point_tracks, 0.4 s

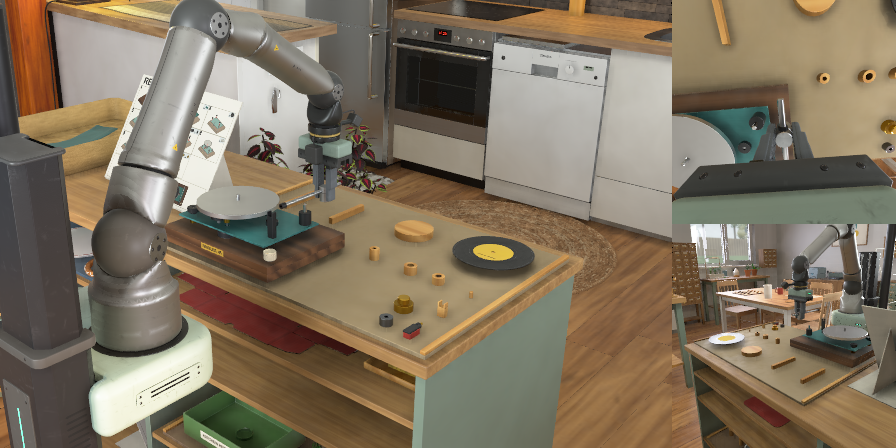R -24 -65 1804, -1 93 38, 76 25 -60, 21. Base. Camera 784, 1 -92 -38
0: (323.9, 137.7, 1.759)
1: (316.6, 190.1, 1.817)
2: (331.2, 194.6, 1.792)
base: (0.000, 0.000, 0.000)

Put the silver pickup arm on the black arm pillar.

0: (304.6, 132.6, 1.783)
1: (299.5, 184.9, 1.838)
2: (310.4, 188.3, 1.819)
